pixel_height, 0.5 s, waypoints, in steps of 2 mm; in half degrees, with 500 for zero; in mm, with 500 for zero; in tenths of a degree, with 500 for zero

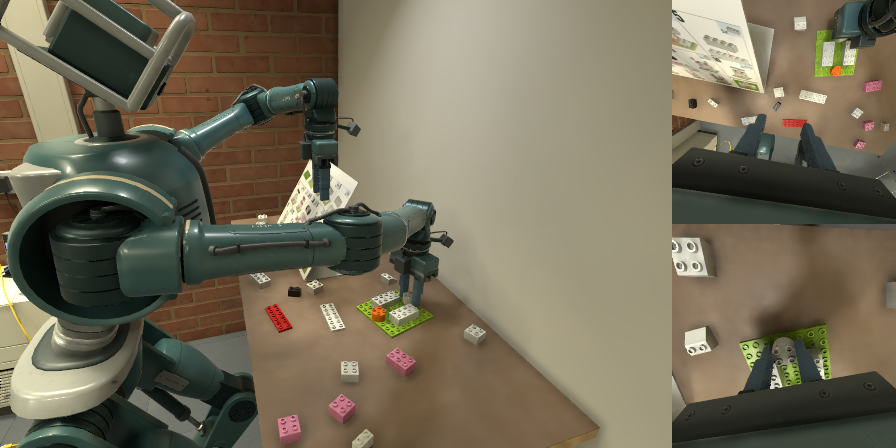R 178 495 729, 0 100 0, 55 0 -83, 30. L -34 252 788, -1 100 0, 30 0 -95, 49. Base. Camera 1287, 0 39 92, 100 0 0

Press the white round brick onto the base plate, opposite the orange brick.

R410296394500500500491 L320190517 B500500500
